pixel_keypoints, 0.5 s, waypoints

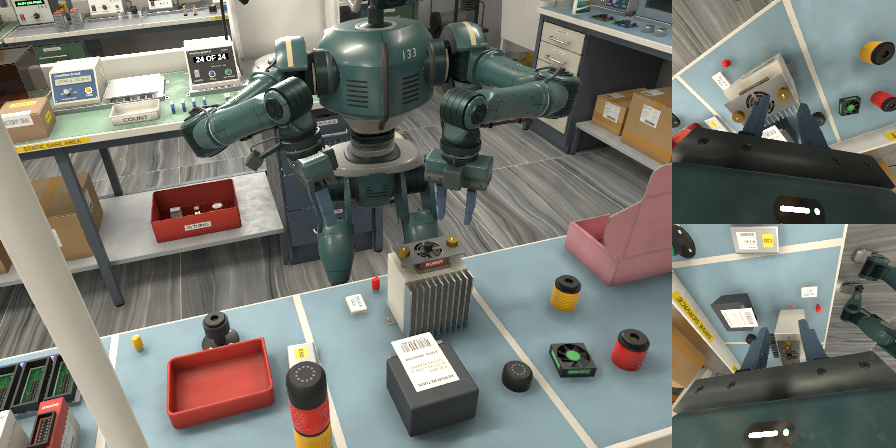R -19 -18 887, 27 84 46, -35 -36 87, 40. L 224 -18 946, 6 83 55, 90 20 -40, 40. Base. Camera 756, -5 -83 -55

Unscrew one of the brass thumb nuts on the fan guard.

R485445493485547509495518503 L621399500 B500500500
